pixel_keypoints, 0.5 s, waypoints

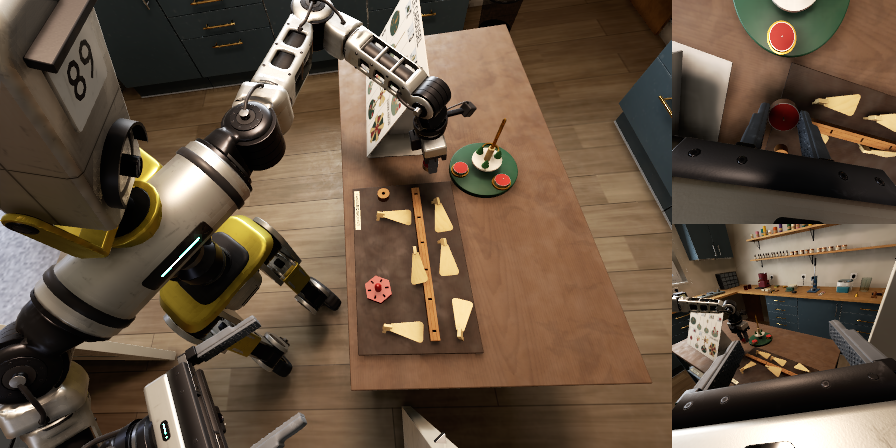R -74 162 359, 84 -51 20, 52 64 -56, 110. L 236 -156 809, 26 41 87, 8 89 -45, 37. Base. Camera 793, -14 -44 -89

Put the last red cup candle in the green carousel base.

R331821501 L634300479635361489619347484 B500500500
